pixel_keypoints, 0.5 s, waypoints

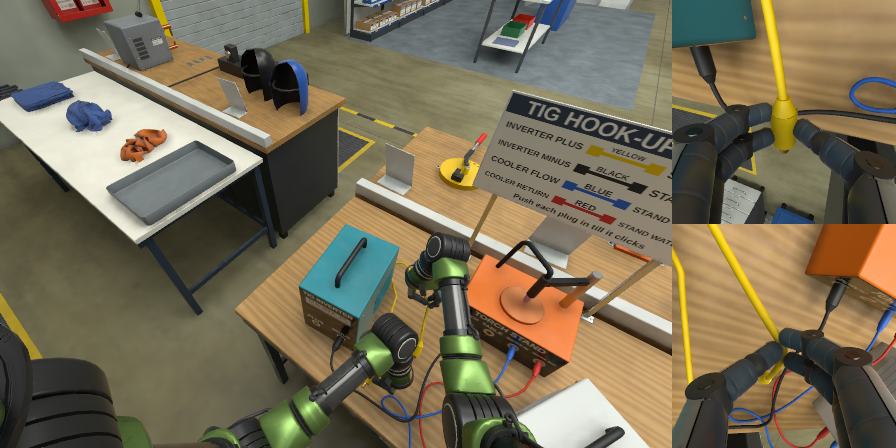R 263 220 881, 32 68 65, 93 -11 -35, 0, tips 0 -9 146, 12 4 147, -12 6 147. L 93 394 804, -34 50 80, 68 71 -15, 14, tips 0 15 144, 12 -17 146, -12 -14 146. Base. Camera 978, 0 -67 -74

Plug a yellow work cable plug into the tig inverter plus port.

R585584501585620501592621500t500536475i500473483m500470482 L533750443518740470515728469t500469482i500529486m500527486 B500500500
